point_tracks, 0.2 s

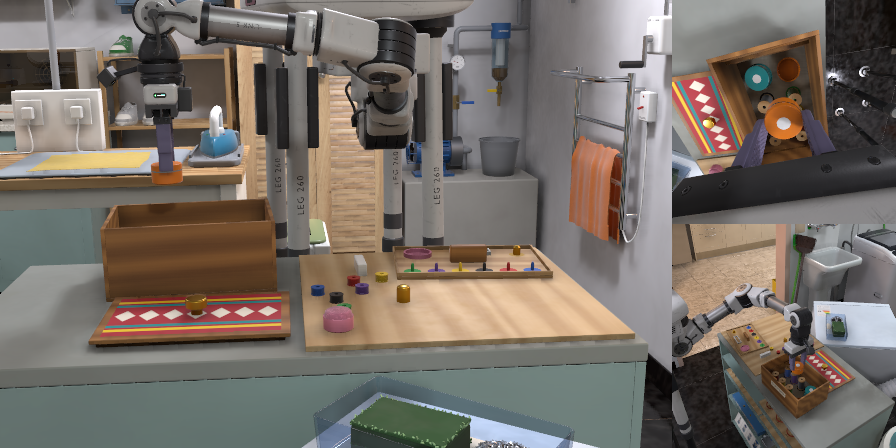R -266 -100 1299, 2 97 24, -14 -23 96, 46. Base. Camera 390, -2 -97 -23
0: (160.6, 82.6, 1.271)
1: (164.7, 163.1, 1.268)
2: (167.0, 156.5, 1.331)
base: (0.000, 0.000, 0.000)

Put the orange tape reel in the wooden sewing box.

0: (139.8, 99.9, 1.290)
1: (143.7, 178.7, 1.292)
2: (146.5, 172.6, 1.345)
